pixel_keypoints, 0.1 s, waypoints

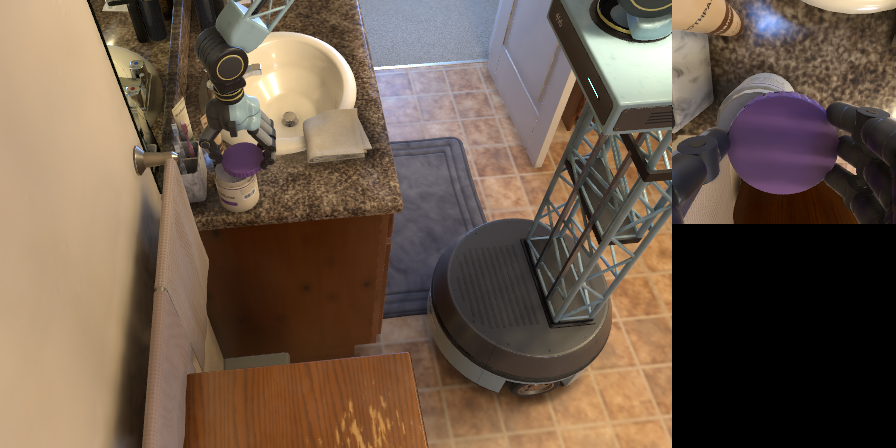R -213 -160 1395, 2 58 81, 100 -9 4, 89, tips 0 -58 176, 30 42 178, 0 54 178, -30 48 178. Camera 1177, -1 -59 -81

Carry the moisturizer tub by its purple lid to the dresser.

R390340500377400499419393501t500531496i500482497m500483499r500482498
